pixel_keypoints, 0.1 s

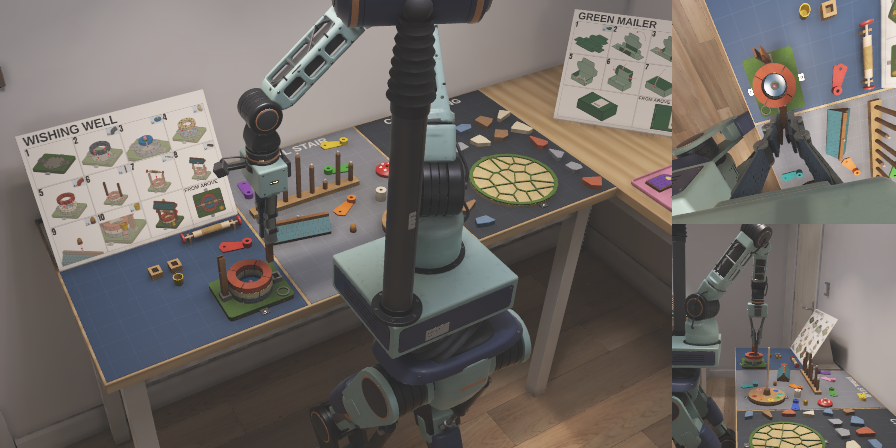R -138 15 1614, 0 78 63, -47 -55 69, 13. Base. Camera 1957, 0 -78 -62

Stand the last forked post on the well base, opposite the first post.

R433452508439526510434518505
